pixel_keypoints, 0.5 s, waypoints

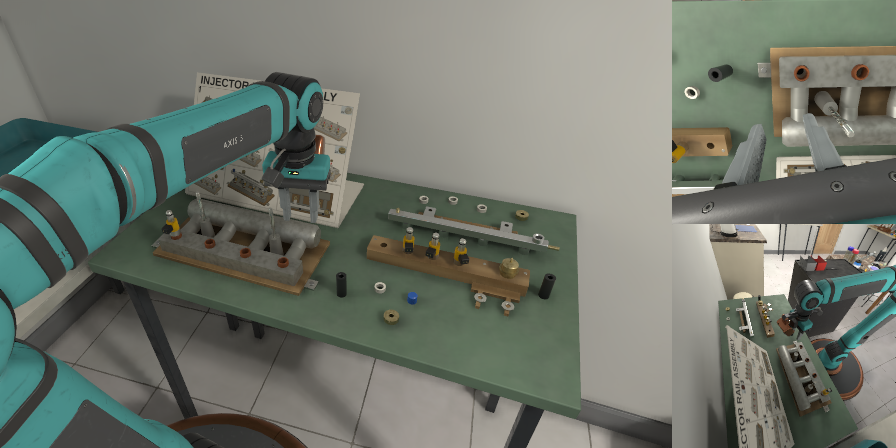R -67 -19 873, 2 78 62, -99 -8 13, 41. Camera 671, -3 -78 -62

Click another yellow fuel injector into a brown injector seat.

R578415538588496531558489538
